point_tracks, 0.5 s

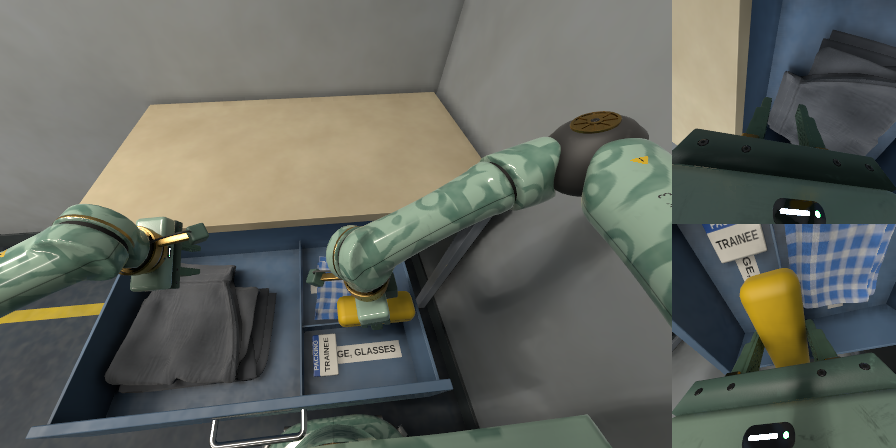R 75 166 504, 20 59 78, -10 -78 62, 56. L -282 71 501, 2 23 97, 9 97 -23, 35. Base. Head -6 52. Camera 1281, 0 -62 -78
0: (366.6, 281.9, 0.410)
1: (376.6, 326.8, 0.480)
2: (369.4, 289.0, 0.527)
10: (146.4, 251.6, 0.384)
11: (190.8, 273.1, 0.495)
12: (191.9, 245.1, 0.508)
base: (0.000, 0.000, 0.000)
head: (-0.100, 0.902)

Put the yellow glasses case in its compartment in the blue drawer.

0: (367.1, 320.7, 0.425)
1: (376.5, 357.3, 0.496)
2: (370.0, 320.8, 0.540)
10: (146.6, 251.5, 0.385)
11: (190.9, 273.0, 0.495)
12: (192.1, 245.1, 0.508)
